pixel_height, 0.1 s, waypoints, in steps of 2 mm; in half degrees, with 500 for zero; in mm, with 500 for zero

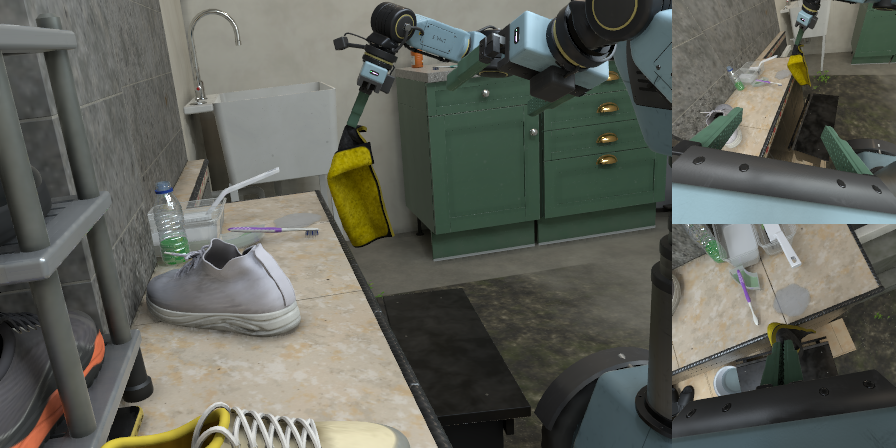R 18 166 1282, -47 88 1, 3 0 100, 3. L 189 84 766, -44 43 79, 88 38 28, 110. Camera 1048, -3 29 96, 99 11 0

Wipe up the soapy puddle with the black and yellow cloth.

R355151406500495500499 L496092482
